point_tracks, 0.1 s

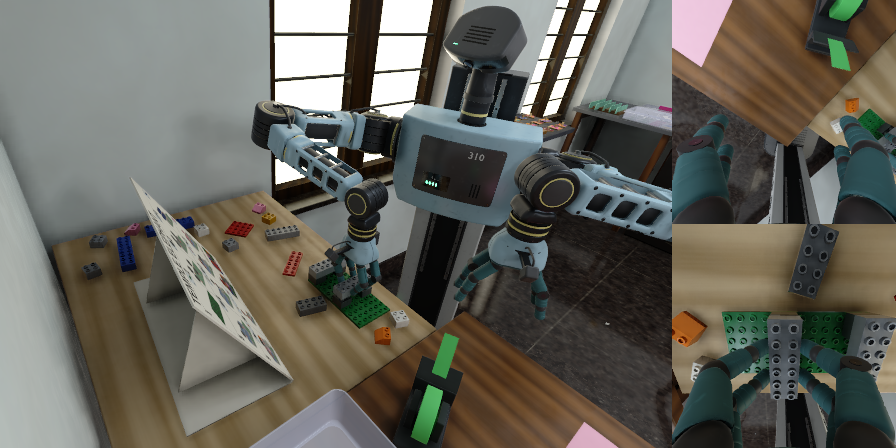R 42 134 872, -9 84 54, -64 -46 62, 25, tips 19 -20 130, 19 21 130, -19 21 130, -19 -20 130. L 283 126 660, -8 84 53, -96 -20 17, 112, tips 19 66 131, 19 -66 131, -19 -66 131, -19 66 131. Base. Camera 624, 8 -84 -53
0: (359.5, 238.8, 0.807)
1: (359.8, 286.9, 0.858)
2: (346.7, 276.0, 0.886)
3: (0.019, -0.020, 0.130)
4: (0.019, 0.021, 0.130)
5: (-0.019, 0.021, 0.130)
6: (-0.019, -0.020, 0.130)
10: (520.8, 238.8, 0.596)
11: (458.9, 286.9, 0.672)
12: (537.6, 304.3, 0.649)
13: (0.019, 0.066, 0.131)
14: (0.019, -0.066, 0.131)
15: (-0.019, -0.066, 0.131)
16: (-0.019, 0.066, 0.131)
base: (0.000, 0.000, 0.000)

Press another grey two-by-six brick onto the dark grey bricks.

0: (359.4, 240.0, 0.809)
1: (357.4, 286.1, 0.865)
2: (348.7, 278.9, 0.883)
3: (0.019, 0.002, 0.121)
4: (0.018, -0.015, 0.111)
5: (-0.020, -0.015, 0.111)
6: (-0.020, 0.014, 0.112)
10: (520.9, 239.0, 0.596)
11: (459.0, 287.0, 0.672)
12: (537.7, 304.4, 0.649)
